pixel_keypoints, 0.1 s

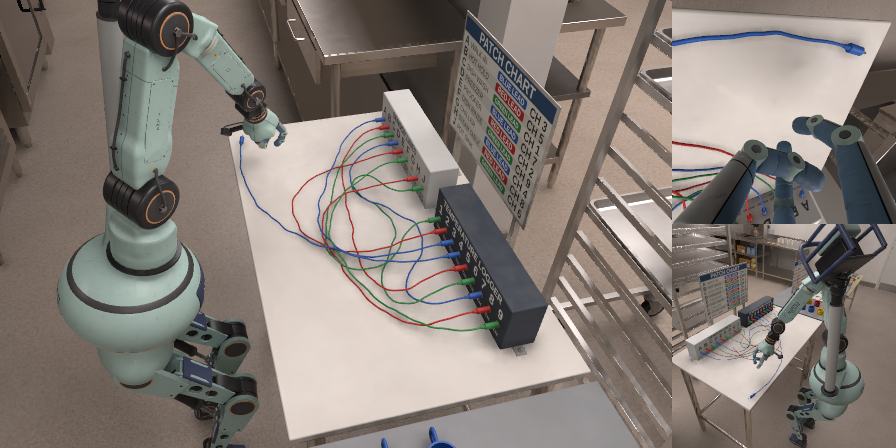R -182 -217 1631, 12 38 92, 25 -90 35, 29, tips 0 28 103, 17 9 146, -17 10 147. Base. Camera 1037, 0 -73 -68

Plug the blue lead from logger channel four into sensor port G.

R411333518418378519422359517i500500500m500500500
